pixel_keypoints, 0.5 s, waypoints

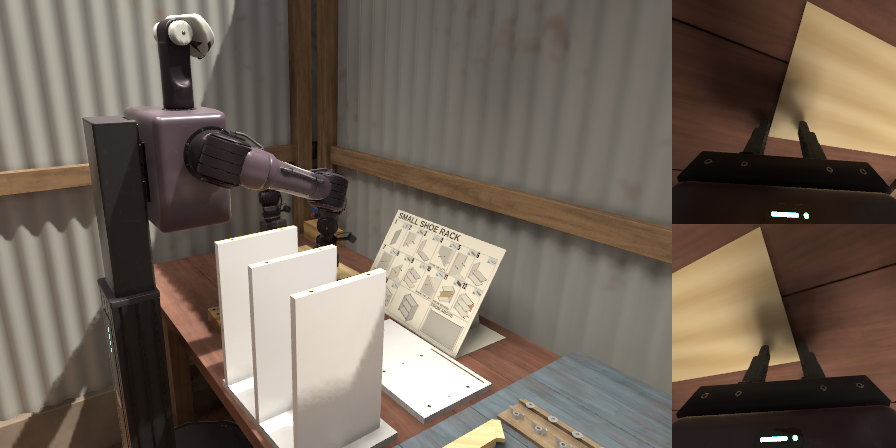R -39 181 1677, -7 89 45, 39 44 -81, 41. L -227 101 1920, 12 97 20, 73 5 -68, 41. Base. Camera 711, 1 -95 -31

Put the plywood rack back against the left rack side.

R487503487483544486488556491 L435466486445514487437513484 B500500500
